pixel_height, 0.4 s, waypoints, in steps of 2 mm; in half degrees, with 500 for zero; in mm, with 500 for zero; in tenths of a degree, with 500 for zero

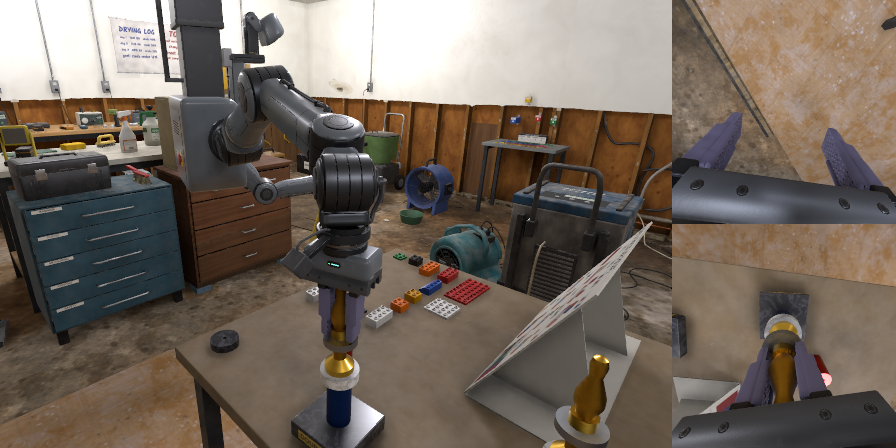R 12 324 473, 0 100 1, -89 -1 46, 28. L 39 598 1730, 1 100 0, -31 0 -95, 94. Base. Camera 1323, 1 34 94, 100 -1 0

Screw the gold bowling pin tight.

R338332494498604500488 L341218362500500500500
